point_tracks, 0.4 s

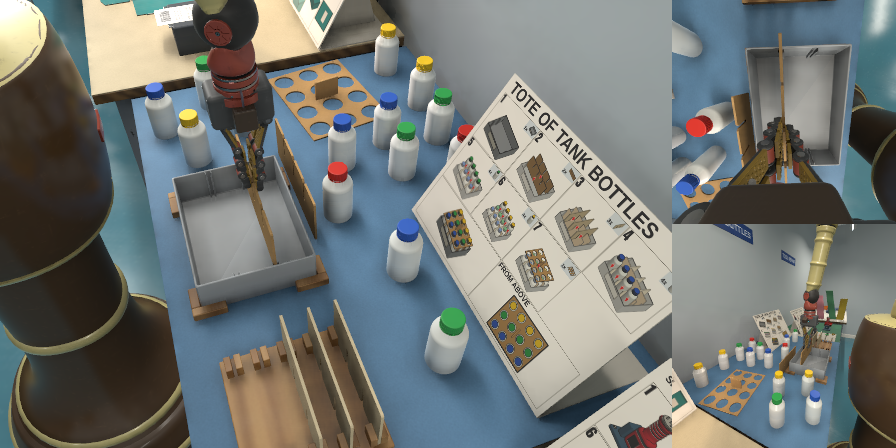R -138 -79 927, 0 66 75, -94 25 -22, 3. Base. Camera 777, 0 -66 -75
0: (240.6, 115.6, 0.836)
1: (256.9, 173.1, 0.929)
2: (243.0, 176.4, 0.924)
base: (0.000, 0.000, 0.000)

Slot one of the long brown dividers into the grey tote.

0: (241.2, 121.1, 0.844)
1: (256.4, 177.7, 0.937)
2: (244.5, 180.5, 0.932)
